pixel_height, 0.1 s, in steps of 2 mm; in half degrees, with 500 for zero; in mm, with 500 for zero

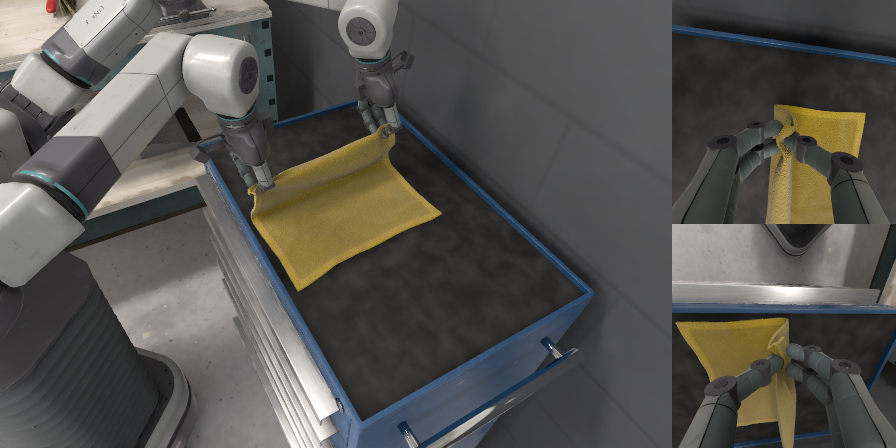R -117 536 585, 7 98 19, -56 -11 82, 2, tips 0 -10 145, 12 11 146, -12 9 146. L 104 533 734, 20 97 13, 56 0 -83, 0, tips 0 8 143, 12 -9 145, -12 -9 145. Camera 1605, 2 74 67, 100 -3 0

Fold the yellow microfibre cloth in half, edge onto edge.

R269206519489499504498t500503498i500496498m500498499 L391153521507499490499t500492497i500508497m500507497
